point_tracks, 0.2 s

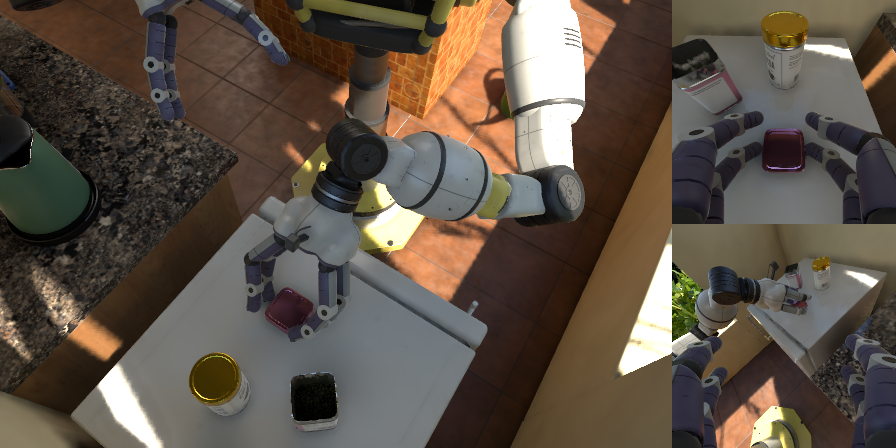R -213 -269 933, 44 88 21, -90 41 15, 202, tips 29 -117 235, 29 116 235, -29 116 235, -29 -116 235. L -98 163 931, -39 85 35, -83 -49 28, 68, tips 29 47 234, 29 -47 234, -29 -51 235, -29 52 235. Camera 933, 0 -50 -87
0: (190.8, 19.5, 0.908)
1: (274.0, 53.5, 0.917)
2: (172.4, 106.7, 0.949)
3: (0.029, -0.117, 0.235)
4: (0.029, 0.116, 0.235)
5: (-0.029, 0.116, 0.235)
6: (-0.029, -0.116, 0.235)
10: (306.5, 256.9, 0.890)
11: (264.4, 297.1, 0.944)
12: (301.7, 322.4, 0.919)
13: (0.029, 0.047, 0.234)
14: (0.029, -0.047, 0.234)
15: (-0.029, -0.051, 0.235)
16: (-0.029, 0.052, 0.235)

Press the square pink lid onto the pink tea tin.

0: (190.7, 19.6, 0.908)
1: (274.0, 53.6, 0.917)
2: (172.4, 106.9, 0.949)
10: (306.3, 256.5, 0.886)
11: (263.9, 296.7, 0.940)
12: (301.7, 322.4, 0.915)
13: (0.029, 0.048, 0.234)
15: (-0.029, -0.043, 0.234)
16: (-0.029, 0.043, 0.234)
